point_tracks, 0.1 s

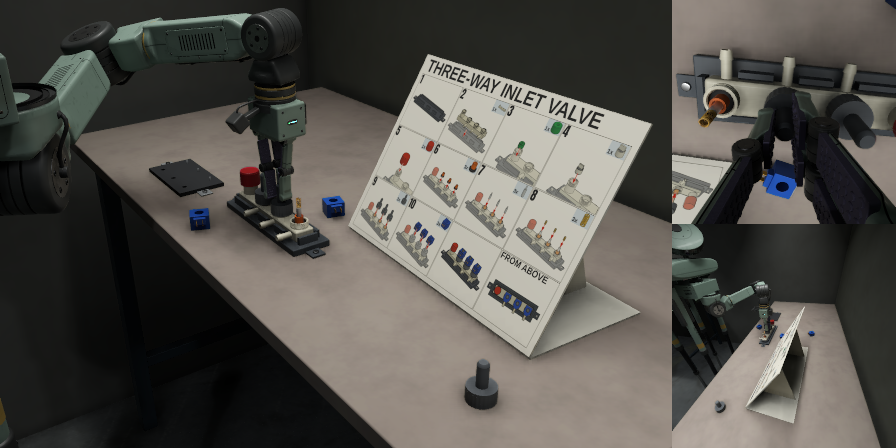R -90 -59 1188, 2 90 43, -63 -32 71, 12. Base. Camera 1391, -2 -90 -44
0: (275.6, 115.2, 1.136)
1: (285.4, 189.4, 1.177)
2: (274.2, 183.8, 1.199)
base: (0.000, 0.000, 0.000)

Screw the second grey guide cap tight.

0: (275.7, 115.8, 1.137)
1: (280.8, 189.4, 1.180)
2: (278.9, 184.8, 1.198)
